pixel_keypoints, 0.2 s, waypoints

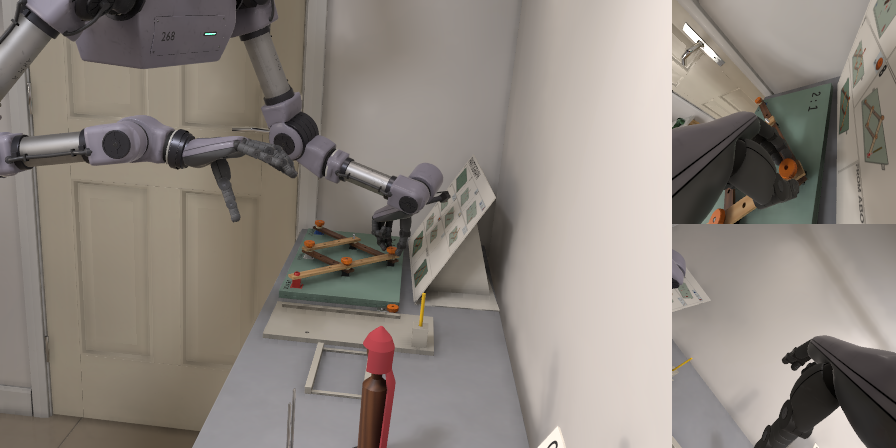R -121 -51 1233, 61 79 -2, 79 -61 -6, 96, tips 15 -12 123, 26 105 124, 5 106 125, -16 106 122, -40 102 103. L 141 58 1852, -5 95 32, 58 29 -76, 28, tips 15 -25 124, 22 -69 125, 5 -69 125, -11 -40 66, -27 -38 59. Base. Camera 690, 6 -95 -31

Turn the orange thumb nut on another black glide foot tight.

R382367500399485500453420500i500500500m500500500r500500500 L559464500563538499547528501t500500500i500500500m500499500r500499499l500500500 B500500500
